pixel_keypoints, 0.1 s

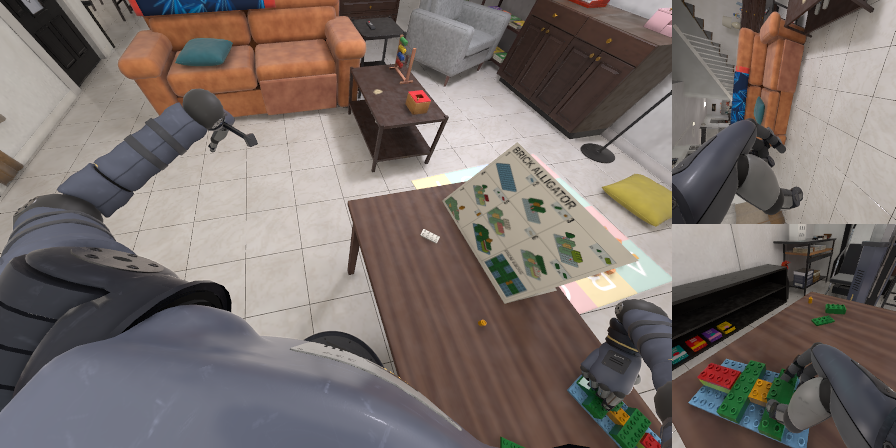R 670 427 544, 30 86 40, -85 44 -29, 16, tips 19 25 124, 15 68 125, 7 46 63, -10 43 56, -22 42 50. L -350 -248 667, -57 35 75, -19 83 -53, 34, tips 15 -13 124, 15 -80 125, 6 -44 74, -10 -40 66, -21 -39 59. Base. Camera 731, 0 -54 -84

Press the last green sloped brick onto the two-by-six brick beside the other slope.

R786716491779752495770769491t500497500i500503500m500500500r500500500l500500500 L391331500t500500500i500500500m500500500r500500500l499500500 B500500500
